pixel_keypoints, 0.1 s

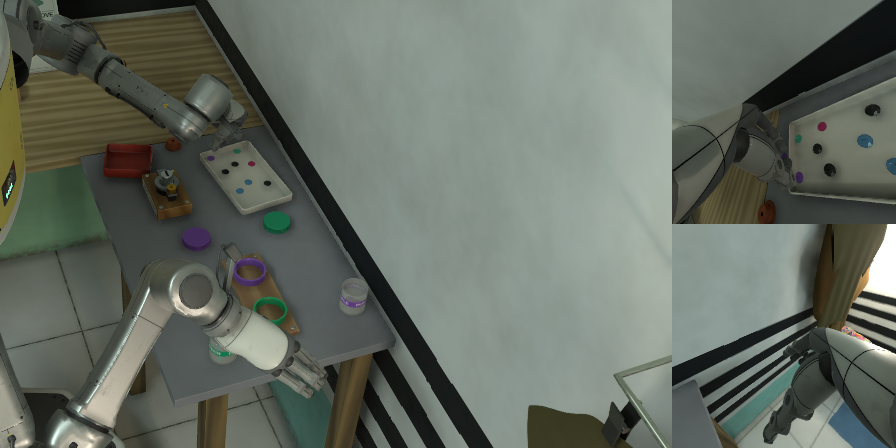R -76 206 1469, 19 39 90, 80 47 -37, 104, tips 9 -10 133, 25 112 135, 7 113 135, -11 113 131. L -254 -180 2107, -33 60 73, -51 53 -67, 1, tips 18 -38 122, 19 -64 124, 7 -47 72, -11 -45 65. Camera 2162, 12 -73 -67

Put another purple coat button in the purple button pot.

R430664500 L400321499384379500388374498t501496498i501504498m500500501r500500500
